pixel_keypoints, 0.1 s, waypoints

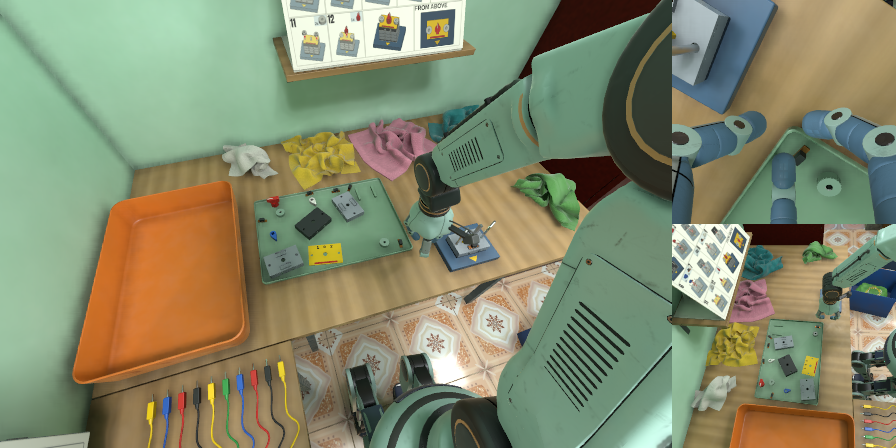R 217 42 654, 16 52 84, -95 30 -1, 29, tips 0 -23 147, 20 12 147, -19 11 147. Base. Camera 633, 0 -56 -83

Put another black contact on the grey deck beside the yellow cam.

R589480514590514516576527508i500500500m500500500 B500500500
